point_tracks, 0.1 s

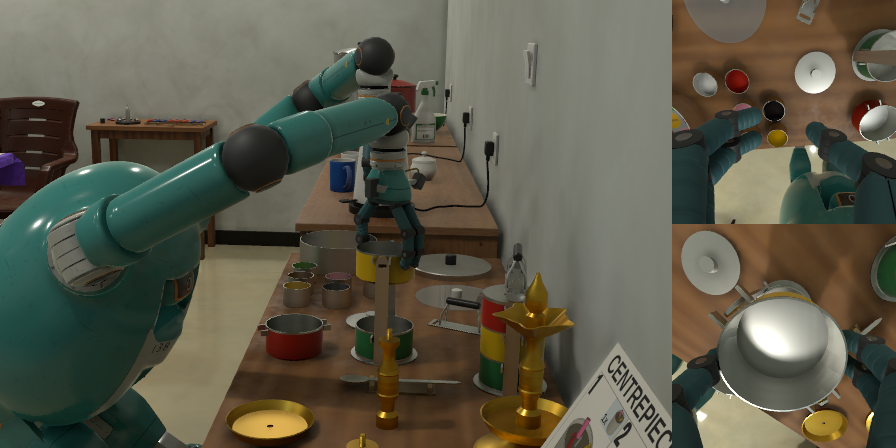R 86 49 1453, 0 97 23, 66 17 -73, 93, tips 0 -58 145, 12 53 147, -12 53 146. L 69 -85 1656, -1 97 22, -21 22 -95, 37, tips 0 28 145, 12 -27 146, -12 -27 146. Base. Camera 557, 1 -97 -23
0: (386.7, 182.2, 1.426)
1: (362.5, 245.6, 1.494)
2: (409.9, 258.7, 1.412)
3: (0.000, -0.058, 0.145)
4: (0.012, 0.053, 0.147)
5: (-0.012, 0.053, 0.146)
10: (372.4, 116.6, 1.629)
11: (368.4, 181.5, 1.629)
12: (373.5, 176.5, 1.684)
13: (0.000, 0.028, 0.145)
14: (0.012, -0.027, 0.146)
15: (-0.012, -0.027, 0.146)
base: (0.000, 0.000, 0.000)

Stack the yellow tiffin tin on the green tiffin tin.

0: (386.1, 203.8, 1.433)
1: (364.9, 266.8, 1.496)
2: (405.8, 279.2, 1.425)
3: (0.000, -0.045, 0.146)
4: (0.012, 0.044, 0.147)
5: (-0.012, 0.044, 0.147)
10: (372.3, 116.5, 1.629)
11: (368.2, 181.4, 1.629)
12: (373.4, 176.3, 1.684)
13: (0.000, 0.028, 0.146)
